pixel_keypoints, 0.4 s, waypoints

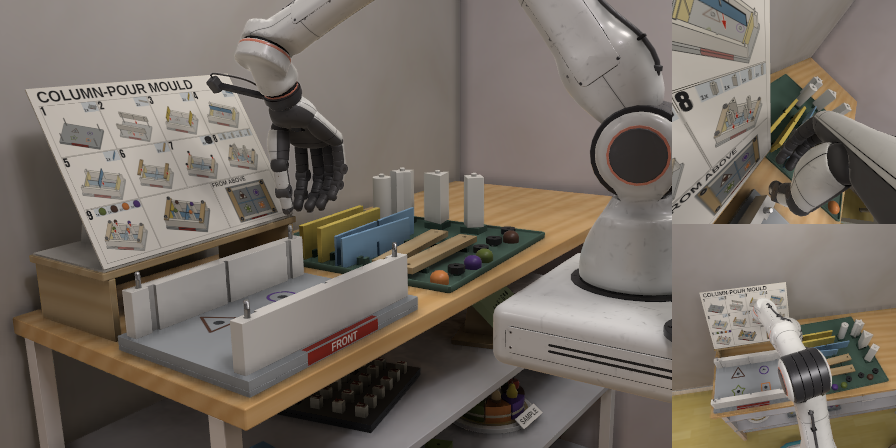R -74 -40 1374, -2 99 13, 47 -10 88, 30, tips 21 41 176, 30 92 178, 6 92 178, -17 93 173, -39 95 156. Base. Camera 426, -4 -97 -23

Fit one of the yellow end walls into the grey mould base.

R470366542470464538472460544t500500500i500500500m500500500r500500500l500500500 B500500500
